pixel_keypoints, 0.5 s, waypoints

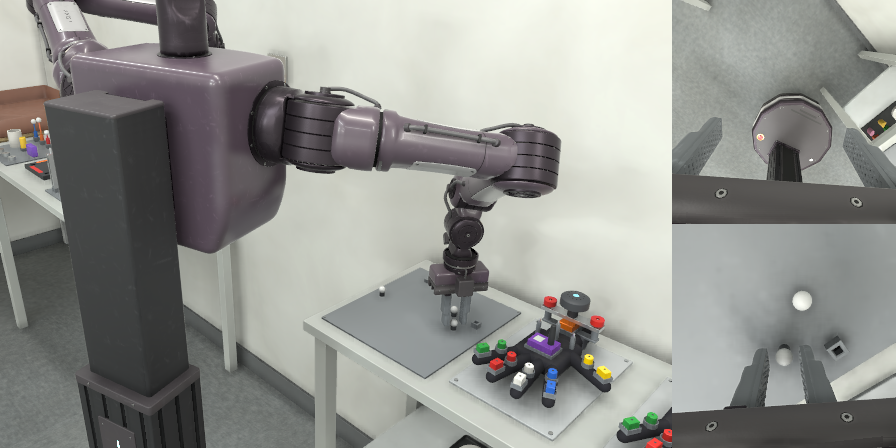R 245 195 1331, -1 91 41, 98 -6 17, 27. L -292 -198 1490, -1 91 41, 99 6 -11, 110. Base. Camera 747, 1 -91 -41

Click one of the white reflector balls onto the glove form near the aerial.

R622568502612644504621643500 L370295500 B500500500
